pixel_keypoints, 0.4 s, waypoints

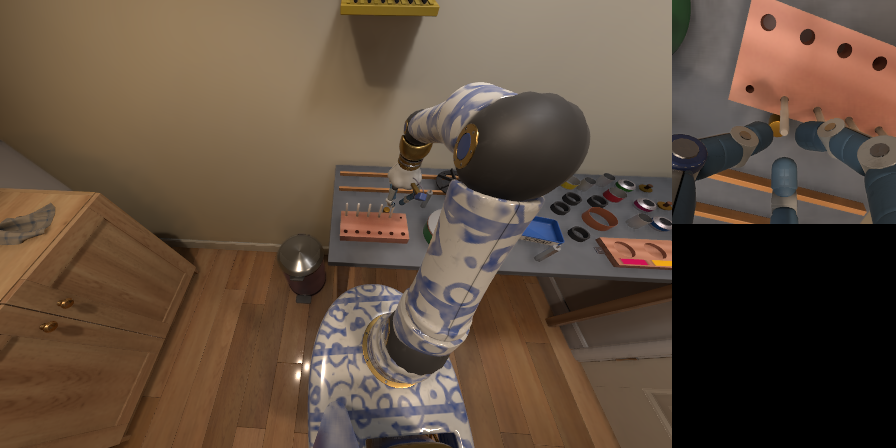R 191 -75 709, 0 56 83, -97 -21 14, 19, tips 0 -17 147, 15 9 146, -15 9 146. Base. Camera 672, 0 -56 -83

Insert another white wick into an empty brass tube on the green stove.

R566431534561472531553470529t500500500i500500500m500500500 B500500500
